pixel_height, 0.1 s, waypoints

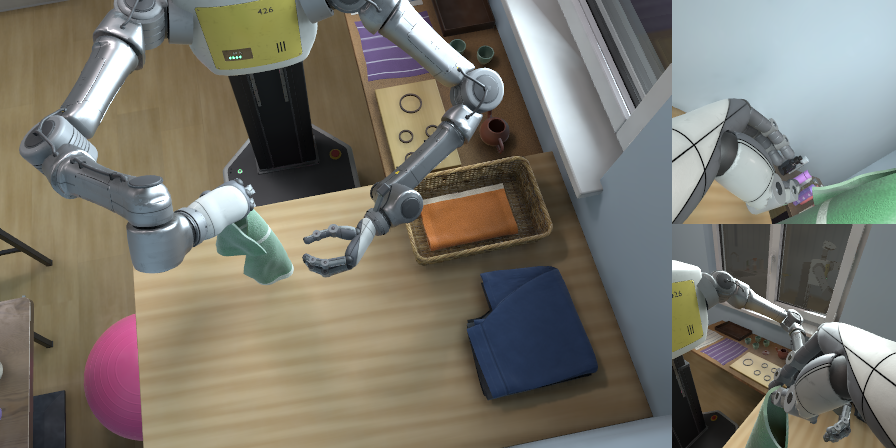R -234 987 468, -9 87 49, 90 -14 41, 0, tips 18 48 133, 26 58 136, 6 53 133, -11 51 131. L -100 1186 430, -100 1 -1, -1 0 100, 25, tips 16 -32 133, 25 -72 135, 6 -74 135, -11 -73 131. Base. Camera 1534, -3 92 38, 100 4 0

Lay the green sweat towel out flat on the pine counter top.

R230193546t501512495i497489496m500500500r500501500 L305247348500500501501t500500500i500501500m500500500r500500500 B500500499
